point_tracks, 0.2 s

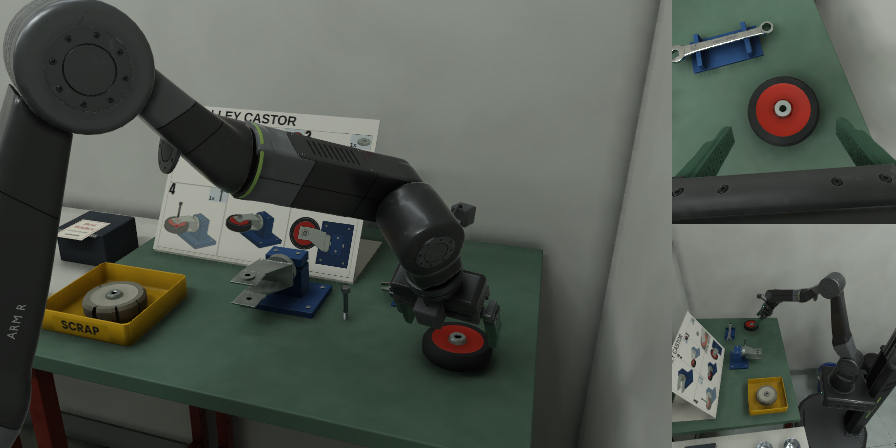R 155 138 841, 28 59 76, 86 19 -47, 110. Base. Camera 518, 0 -92 -38
0: (434.5, 278.5, 0.750)
1: (405.3, 311.6, 0.871)
2: (495.5, 337.4, 0.810)
base: (0.000, 0.000, 0.000)

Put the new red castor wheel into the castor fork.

0: (436.3, 284.2, 0.761)
1: (407.1, 316.1, 0.883)
2: (496.2, 341.9, 0.822)
